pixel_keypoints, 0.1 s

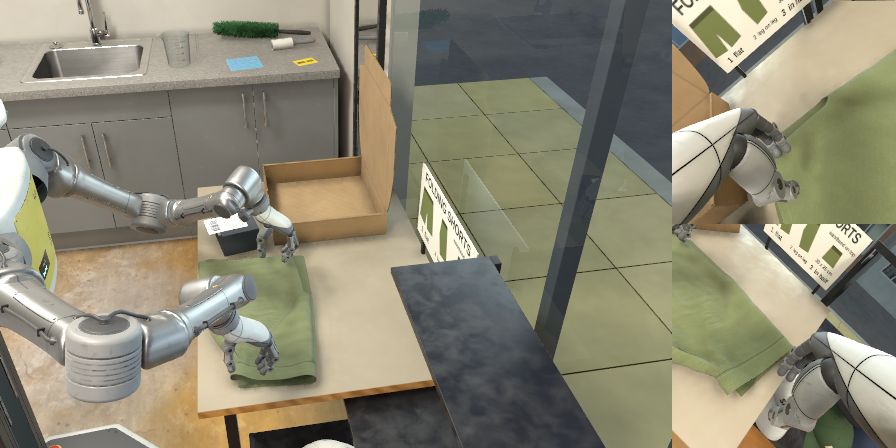R -193 300 1383, -17 84 51, 92 -5 39, 45, tips 13 20 134, 25 81 136, 7 81 135, -11 81 131. L -171 85 1774, -19 82 53, -97 -9 -21, 42, tips 14 -22 134, 25 -79 135, 6 -81 135, -11 -78 131. Base. Camera 1139, 0 -82 -57

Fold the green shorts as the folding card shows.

R414643503396710505421703502t500505499i500496499m500500500r500498500 L445491482429542486449546482t500497500i500503500m500504499r500502500 B500500500
